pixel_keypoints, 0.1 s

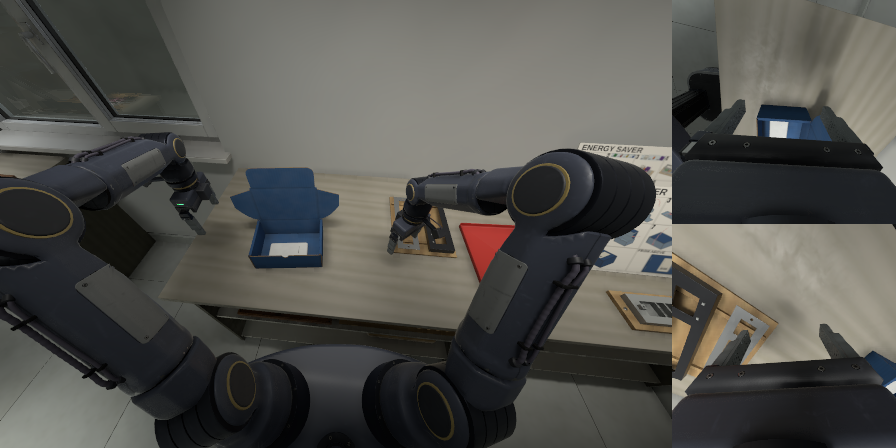R 218 59 732, -1 64 77, -81 45 -38, 101. L -385 -26 672, 0 63 78, -2 -78 63, 110. Base. Head 0 50. Camera 1514, 0 -64 -77

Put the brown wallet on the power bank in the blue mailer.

R595491497596517493569540501 L351440500378463500364511500 B500500500 E500500
